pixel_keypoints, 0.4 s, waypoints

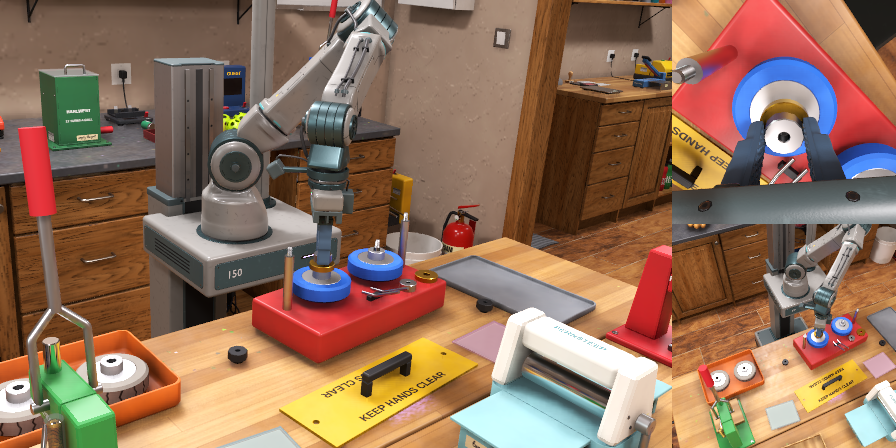R -23 50 1227, -7 94 33, -7 -33 94, 31. Base. Camera 599, 7 -94 -33

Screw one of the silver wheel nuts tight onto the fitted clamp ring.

R490443501482545515490541489 B500500500
